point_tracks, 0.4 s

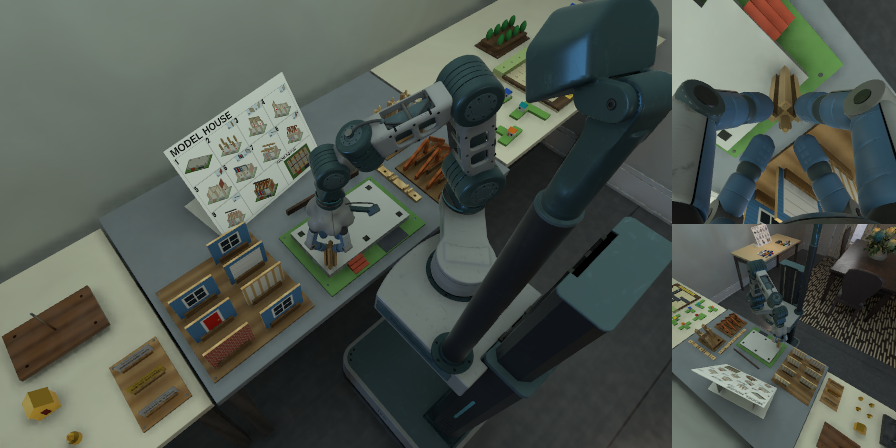R -14 39 1022, 0 56 83, -76 53 -37, 30, tips 0 -25 157, 25 0 157, 0 25 157, -25 0 157. Base. Camera 1819, 0 -57 -82
0: (328.8, 210.0, 0.923)
1: (337.1, 233.3, 1.031)
2: (321.3, 244.6, 1.013)
3: (0.000, -0.025, 0.157)
4: (0.025, 0.000, 0.157)
5: (0.000, 0.025, 0.157)
6: (-0.025, 0.000, 0.157)
base: (0.000, 0.000, 0.000)

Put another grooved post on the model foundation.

0: (338.7, 174.4, 0.933)
1: (346.1, 201.2, 1.041)
2: (330.5, 211.8, 1.023)
4: (0.024, 0.000, 0.157)
6: (-0.024, 0.000, 0.157)
